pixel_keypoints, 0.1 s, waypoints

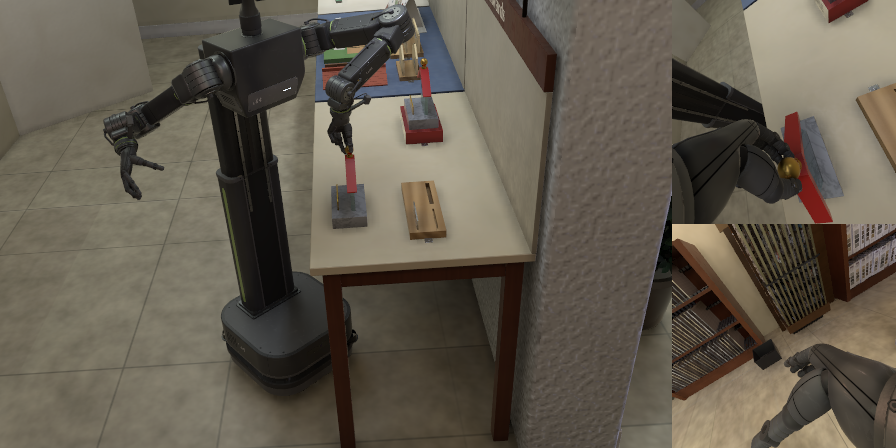R -509 -119 1930, 84 53 -6, -49 73 -48, 81, tips 13 -10 103, 18 89 104, 3 90 105, -11 90 102, -24 88 86. L 39 -230 2186, 26 96 10, 32 1 -95, 21, tips 12 -20 105, 20 -53 105, 5 -53 105, -8 -36 47, -18 -35 43. Base. Camera 1246, -7 -83 -55

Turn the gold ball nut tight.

R278399500 L518330499511388504513389497t499488497i499504498m500505499r500501501l500500500 B500500500
